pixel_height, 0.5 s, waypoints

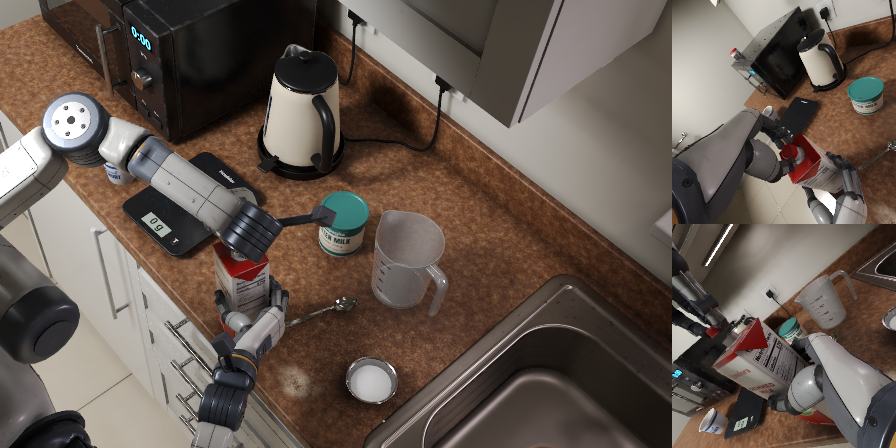R -57 1115 730, -41 20 89, 91 1 42, 61, tips 13 10 124, 21 85 125, 4 86 126, -13 88 122, -27 88 110. L -59 988 732, -3 99 10, 29 10 -95, 20, tips 15 -29 125, 24 -64 125, 6 -64 125, -10 -43 56, -22 -41 51. Camera 1248, 7 79 61, 100 -8 0

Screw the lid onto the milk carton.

R242288130499500500485t499526496i500486499m501491499r500498500l500501499 L240245251512500503485t501488497i499506498m500504498r500500500l501501501
